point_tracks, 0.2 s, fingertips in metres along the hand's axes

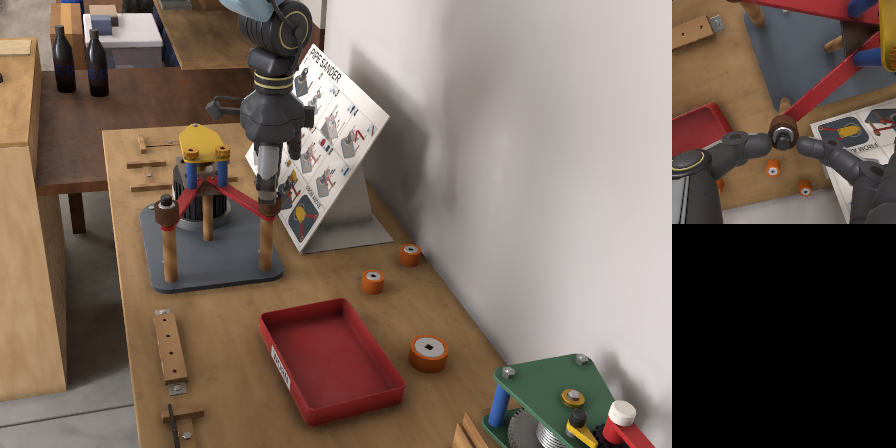R -108 -55 1193, -7 86 51, 3 -51 86, 26, tips 0 -26 158, 30 125 157, 0 24 160, -30 125 157. Camera 1572, 7 -86 -51
0: (271.5, 122.4, 1.132)
1: (267.8, 196.4, 1.173)
2: (270.9, 183.5, 1.212)
3 thumb: (0.000, -0.026, 0.158)
4 index: (0.030, 0.125, 0.157)
5 middle: (0.000, 0.024, 0.160)
6 ring: (-0.030, 0.125, 0.157)

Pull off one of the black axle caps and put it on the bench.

0: (272.0, 124.4, 1.133)
1: (268.6, 197.0, 1.178)
2: (271.1, 186.5, 1.210)
3 thumb: (0.000, -0.022, 0.158)
5 middle: (0.000, 0.019, 0.160)
6 ring: (-0.030, 0.124, 0.156)
